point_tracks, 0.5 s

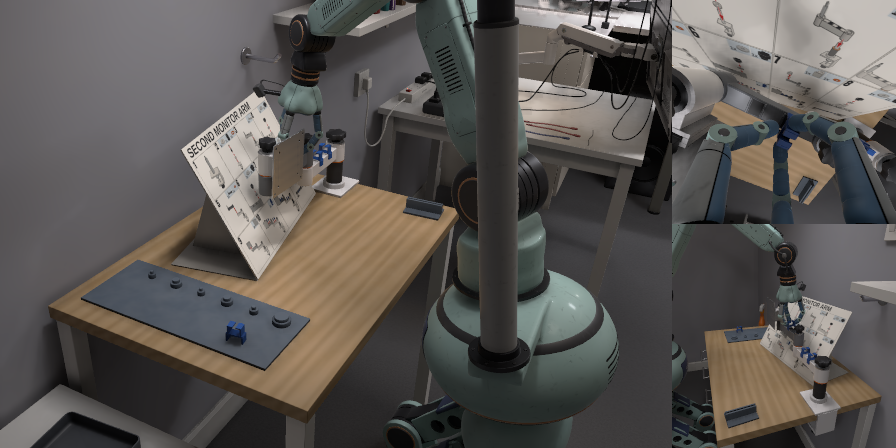R -95 -171 1454, -19 85 49, 46 -36 81, 21, tips 0 -15 143, 18 5 144, -20 6 145. Base. Camera 1529, 5 -88 -48
0: (300.8, 94.0, 1.395)
1: (287.2, 148.1, 1.437)
2: (296.5, 143.1, 1.470)
3: (0.000, -0.015, 0.143)
4: (0.018, 0.005, 0.144)
5: (-0.020, 0.006, 0.145)
base: (0.000, 0.000, 0.000)

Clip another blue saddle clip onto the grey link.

0: (294.6, 93.4, 1.402)
1: (286.7, 147.7, 1.446)
2: (292.6, 144.6, 1.467)
4: (0.008, 0.005, 0.140)
5: (-0.009, 0.005, 0.141)
